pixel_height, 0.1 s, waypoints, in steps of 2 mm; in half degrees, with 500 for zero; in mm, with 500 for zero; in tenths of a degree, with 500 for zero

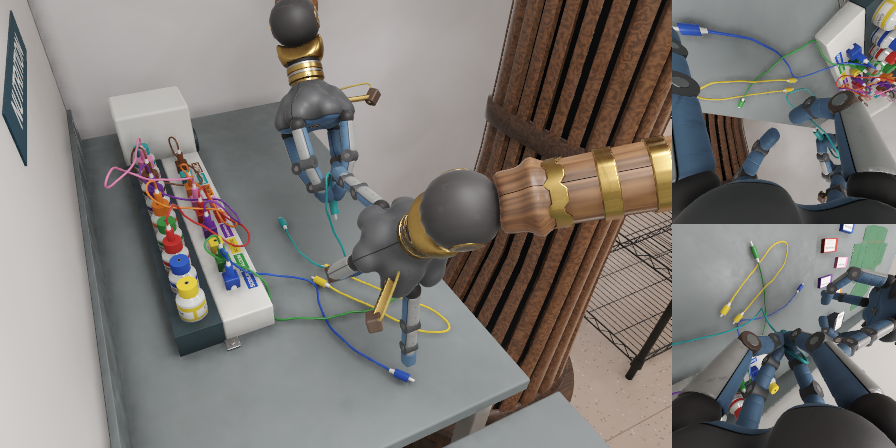R -7 492 695, 21 78 -59, -48 -45 -75, 0, tips 0 -10 179, 11 -1 180, 0 9 180, -9 1 179. L 54 534 564, -26 79 56, -90 0 -43, 26, tips 0 23 163, 146 0 158, 0 -23 163, -144 0 159. Base. Camera 1562, 0 63 78, 100 -1 0

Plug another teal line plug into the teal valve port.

R312180534t500522486i469501478m500469477r530499478 L368263514499502500501t500502500i500500500m500500500r498500498 B500500501
